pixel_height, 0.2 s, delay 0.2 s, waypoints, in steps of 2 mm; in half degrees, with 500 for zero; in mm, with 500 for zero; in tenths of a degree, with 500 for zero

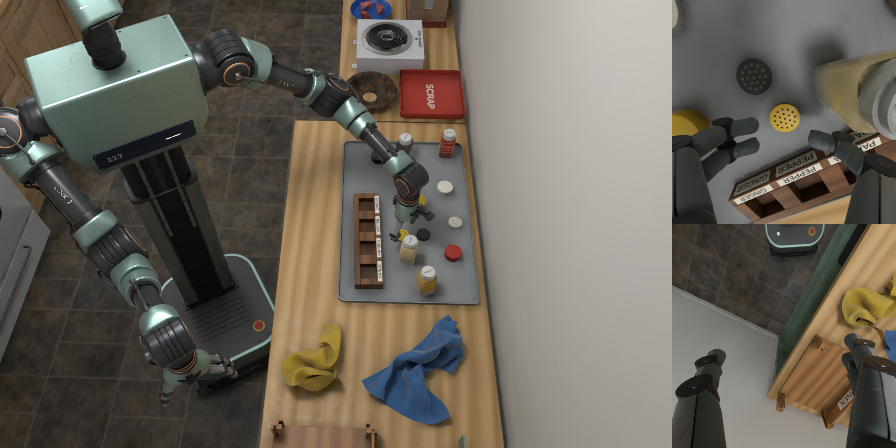R -302 1169 372, 0 100 0, 89 0 47, 126, tips 0 -75 146, 12 74 147, -12 74 147. L 184 1404 912, 0 100 0, -56 0 -83, 48, tips 0 33 130, 12 -32 131, -12 -32 131. Base. Camera 2309, -1 83 55, 100 1 0

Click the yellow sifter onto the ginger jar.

R198384570500500500500 L402229452501501500501t500500500i500500500m500500500 B500500500
